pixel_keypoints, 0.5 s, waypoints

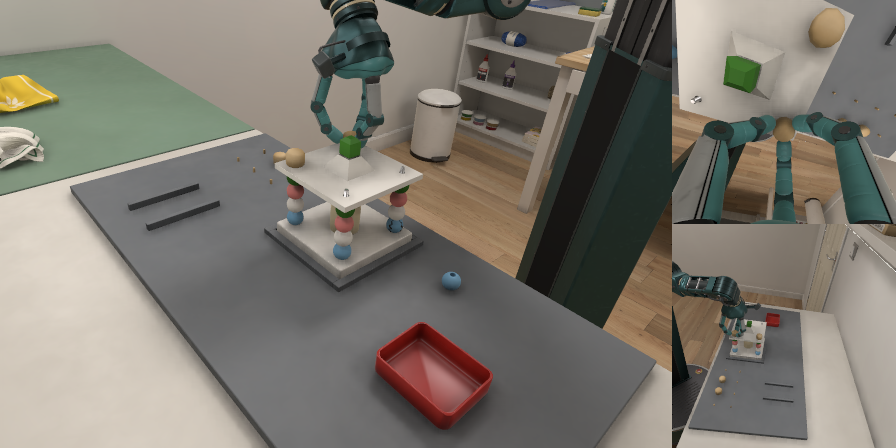R 23 -133 695, -5 83 55, -51 -50 70, 24, tips 0 -20 151, 17 10 151, -18 10 152. Base. Camera 429, 5 -83 -56

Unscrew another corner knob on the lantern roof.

R520241500508374496520357506t500498501i502501501m500500501 B500500500
